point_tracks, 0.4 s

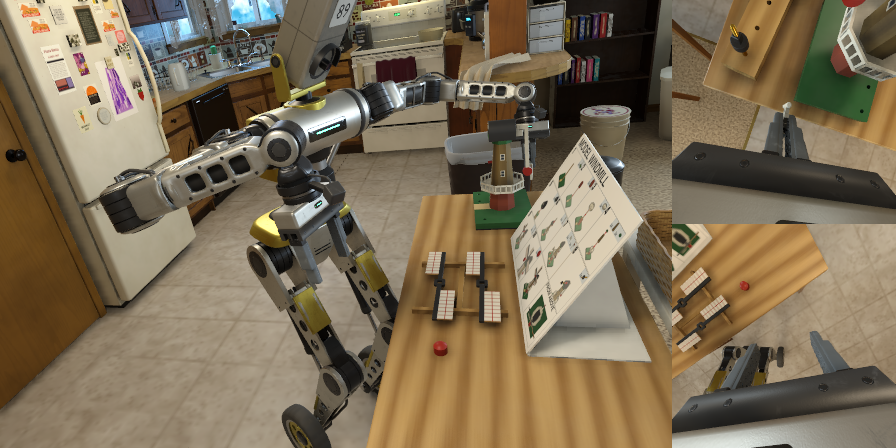R -12 63 780, 32 87 37, -56 49 -67, 70. L 576 -178 1408, 7 100 1, -98 7 18, 5. Base. Camera 624, -16 -89 -43
0: (302.9, 196.2, 0.736)
1: (343.0, 247.2, 0.810)
2: (311.6, 276.8, 0.750)
10: (525.9, 122.7, 1.406)
11: (524.2, 163.5, 1.410)
12: (533.2, 162.7, 1.405)
base: (0.000, 0.000, 0.000)

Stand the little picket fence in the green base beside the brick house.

0: (301.6, 196.3, 0.736)
1: (341.8, 247.2, 0.810)
2: (310.3, 276.8, 0.750)
10: (526.5, 122.5, 1.404)
11: (525.7, 163.3, 1.407)
12: (532.8, 162.7, 1.403)
base: (0.000, 0.000, 0.053)
